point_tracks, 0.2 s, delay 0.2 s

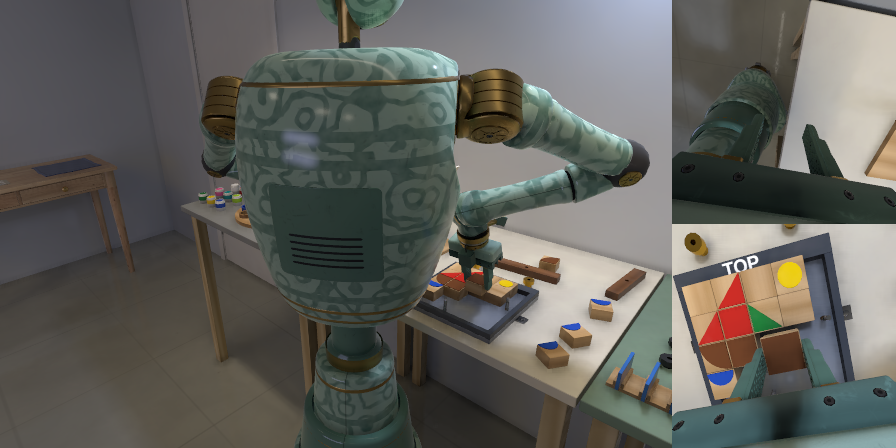R 341 135 1068, 25 80 54, 69 25 -68, 43. L -16 84 1217, 4 92 39, 77 -28 58, 49. Base. Camera 628, -4 -92 -38
0: (473.0, 240.2, 1.003)
1: (465.2, 275.1, 1.089)
2: (489.0, 283.8, 1.046)
10: (327.2, 213.2, 1.170)
11: (338.8, 249.9, 1.237)
12: (319.2, 257.9, 1.197)
base: (0.000, 0.000, 0.000)

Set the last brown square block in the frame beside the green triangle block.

0: (472.8, 248.0, 1.011)
1: (466.9, 282.6, 1.094)
2: (486.8, 290.1, 1.058)
10: (327.2, 213.2, 1.170)
11: (338.8, 249.9, 1.237)
12: (319.1, 258.0, 1.197)
